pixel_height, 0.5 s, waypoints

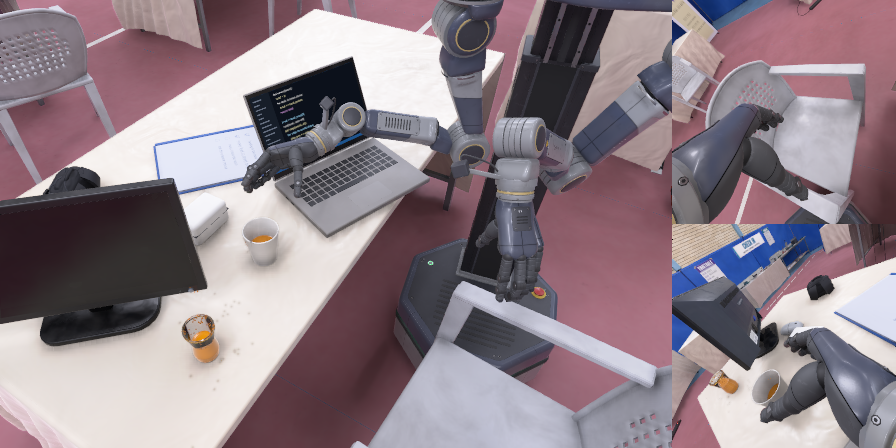R -135 653 750, -25 36 -90, -96 1 27, 96, tips 15 -10 123, 21 104 125, 3 105 125, -13 105 122, -27 101 104. L 282 666 543, -10 99 7, -15 -9 99, 96, tips 15 12 123, 21 -106 124, 4 -106 125, -13 -107 122, -28 -104 102. Camera 789, 0 71 70, 100 0 0

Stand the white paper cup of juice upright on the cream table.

done
